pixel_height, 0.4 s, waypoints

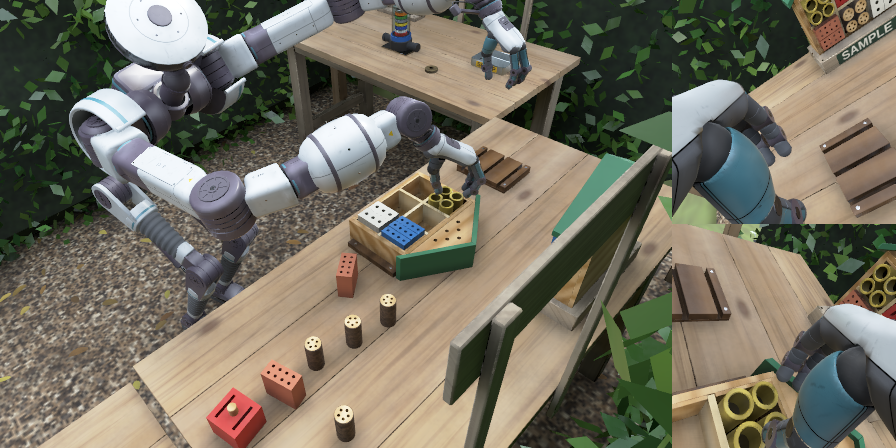R 233 817 996, 1 100 0, 100 -1 -4, 47, tips 22 25 153, 30 92 155, 6 92 155. L 410 697 1322, 0 100 0, -68 0 73, 51, tips 21 -23 153, 30 -94 155, 6 -94 154. Camera 940, -5 68 73, 100 7 0

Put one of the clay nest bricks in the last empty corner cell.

R403215124500509500501t500499500i500500500m500501500 L499077244500500500500t500500500i500500500m500500500
